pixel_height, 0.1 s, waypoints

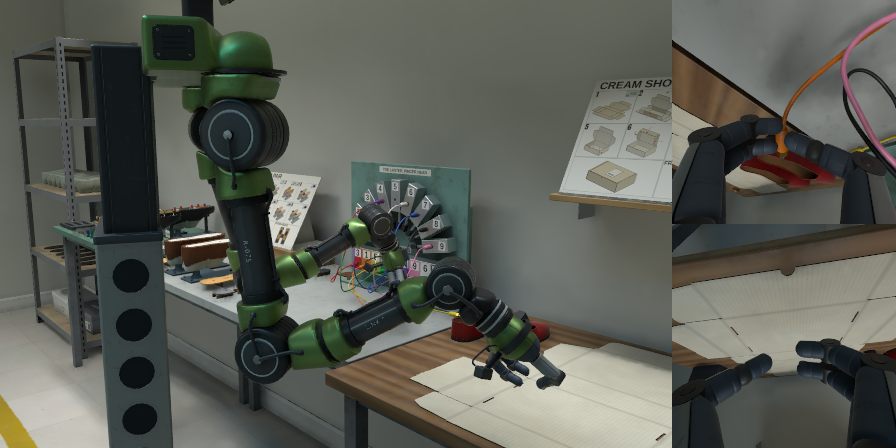R 328 440 977, 46 81 36, -62 0 79, 23, tips 0 -20 130, 12 20 130, -12 20 130. L 185 482 1595, 28 92 -26, 29 17 94, 3, tips 0 9 125, 12 -9 130, -12 -12 131. Base. Camera 564, 0 17 99, 100 1 0

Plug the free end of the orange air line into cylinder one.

R532382124500500500501t500499500i500500500m500500500 L381287111491492492498t500479482i500520485m500521486 B500500500
